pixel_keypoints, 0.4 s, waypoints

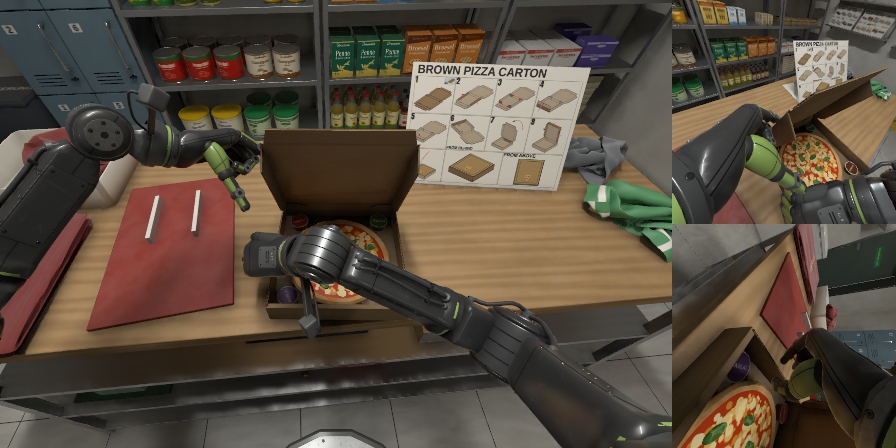R -124 79 617, -1 11 99, -100 0 -1, 13, tips 15 27 125, 15 67 125, 6 43 74, -10 40 66, -22 40 59. L -129 -74 529, 66 63 42, -30 72 -62, 72, tips 15 12 123, 15 -106 123, 6 -44 74, -10 -40 66, -22 -39 59. Base. Head 0 49. Camera 576, 0 -66 -75

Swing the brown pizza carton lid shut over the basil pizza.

R449554430470557442449556443t500501500i500500500m500500500r500500499l501499501 L366355500412460503434411497t500500500i500500500m500500499r500500499l500500500 B500500500 E501499
